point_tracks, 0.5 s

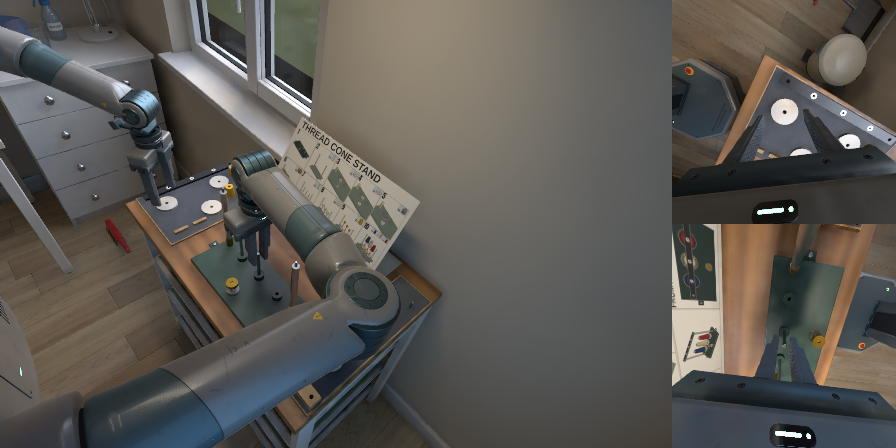R -185 77 868, -13 68 72, -72 43 -54, 20. L -487 -90 1026, -13 68 72, 17 -70 69, 71. Base. Camera 798, 13 -68 -72
0: (255.9, 220.9, 0.781)
1: (264.1, 251.5, 0.878)
2: (250.2, 259.5, 0.857)
10: (152.3, 156.6, 0.940)
11: (170.1, 181.2, 1.058)
12: (154.0, 201.9, 0.995)
base: (0.000, 0.000, 0.000)

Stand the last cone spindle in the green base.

0: (254.6, 211.0, 0.723)
1: (263.9, 244.8, 0.821)
2: (248.2, 253.6, 0.798)
10: (152.4, 156.6, 0.940)
11: (170.1, 181.2, 1.058)
12: (154.1, 201.9, 0.995)
